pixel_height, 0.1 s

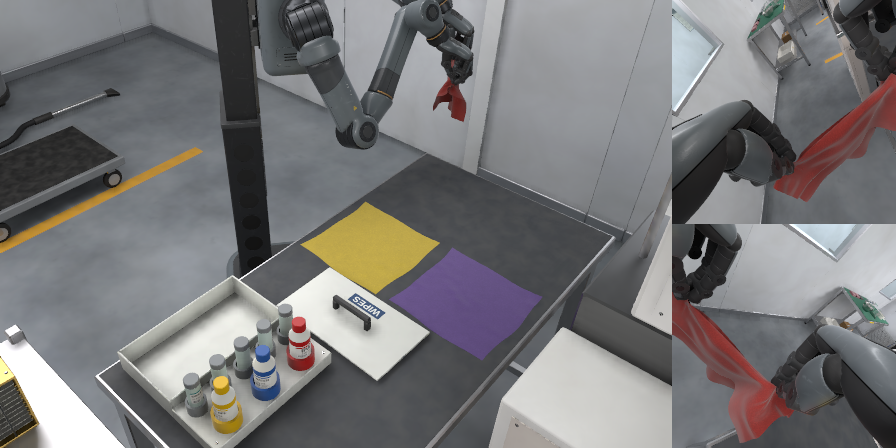R 332 797 1638, 1 100 0, 100 -1 2, 0, tips 15 45 120, 24 51 125, 6 51 121, -14 43 56. L 363 799 1801, 0 100 -1, -95 0 31, 0, tips 15 -42 123, 24 -52 124, 6 -50 125, -14 -43 56. Base. Camera 1039, 0 63 78, 100 0 0

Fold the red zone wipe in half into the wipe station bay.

R453078243t505521489i498481491m500494496r500500500 L455055240500500500500t507468483i499514493m500515491r500500500 B500500573
